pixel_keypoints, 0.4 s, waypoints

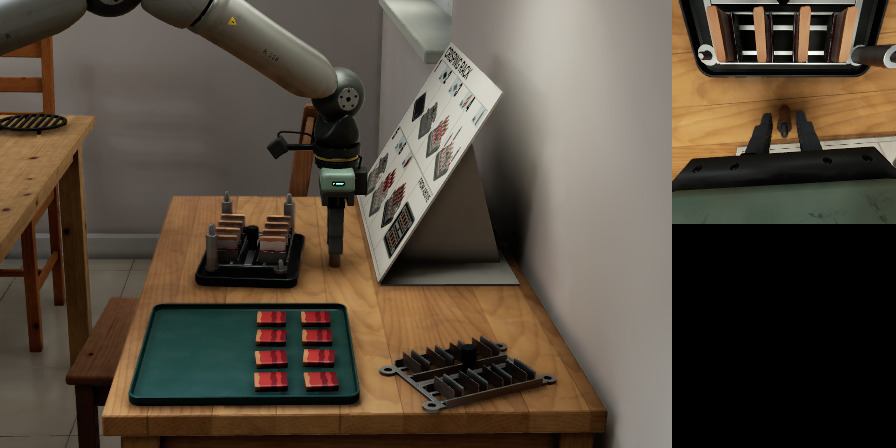R -2 26 1588, -2 95 31, -5 -32 95, 30. Base. Camera 564, 2 -95 -31

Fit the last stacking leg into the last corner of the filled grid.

R499408500498527509497521491 B500500500
